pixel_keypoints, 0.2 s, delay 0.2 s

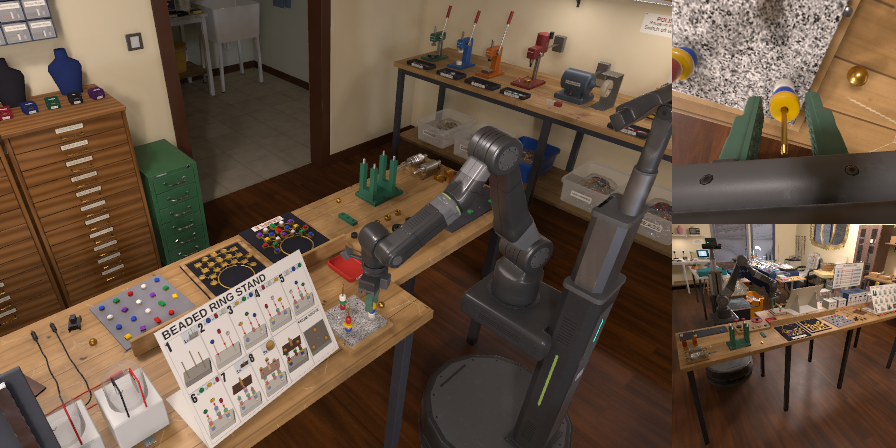R 102 225 1426, -1 83 56, 42 -51 75, 33. Base. Camera 1065, 1 -83 -56

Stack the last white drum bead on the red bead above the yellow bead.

R543531480537589483543575479 B500500500
